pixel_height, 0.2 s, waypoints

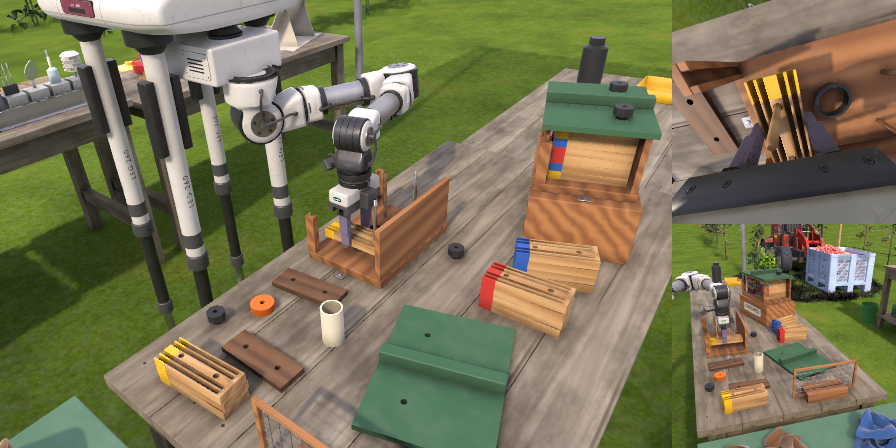R 14 605 926, 0 100 -1, 64 1 77, 55. Base. Camera 672, -3 53 85, 100 5 0

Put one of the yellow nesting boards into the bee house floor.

R356240044501497500489 B500500500
